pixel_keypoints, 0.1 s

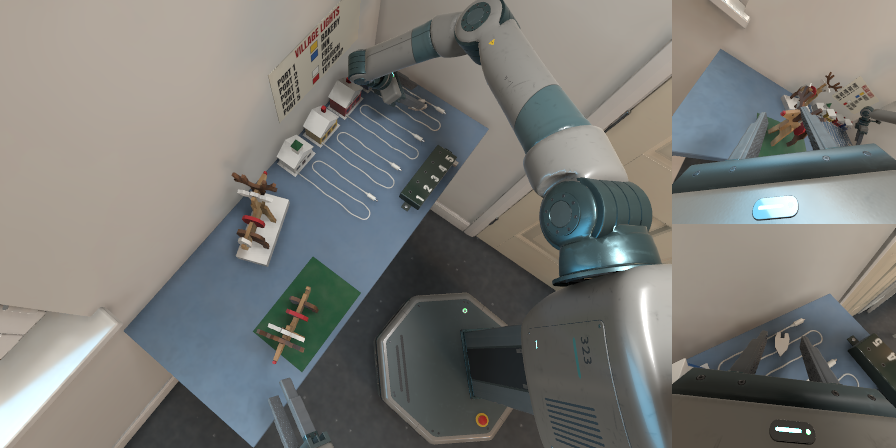R 243 -391 1229, 68 5 73, 25 92 -29, 61. L -116 359 852, -46 -68 58, 41 -74 -53, 62. Base. Camera 1119, 1 -30 -95

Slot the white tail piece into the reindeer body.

R559296522577298519585327521 L468836500 B500500500
